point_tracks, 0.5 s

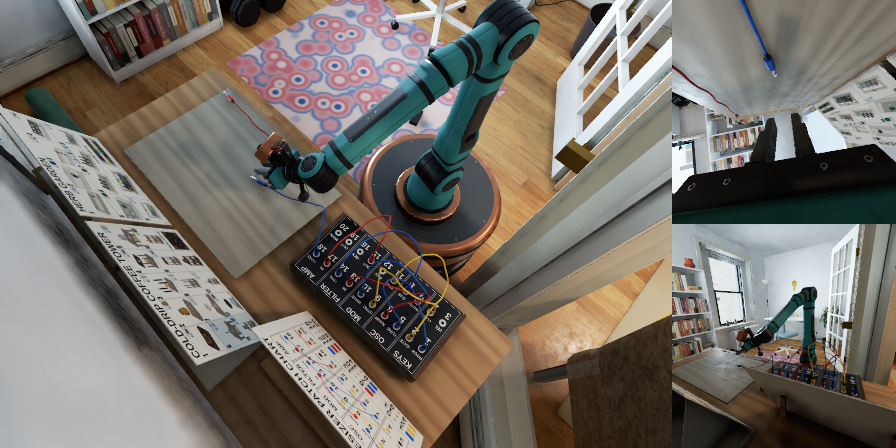R -212 -163 1182, -76 -15 64, -51 74 -43, 21. Base. Camera 1113, 6 -44 -89
0: (289.7, 169.1, 1.105)
1: (265.3, 161.5, 1.190)
2: (256.8, 171.4, 1.173)
base: (0.000, 0.000, 0.000)

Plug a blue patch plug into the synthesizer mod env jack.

0: (287.5, 176.0, 1.148)
1: (265.3, 168.2, 1.236)
2: (257.0, 177.8, 1.219)
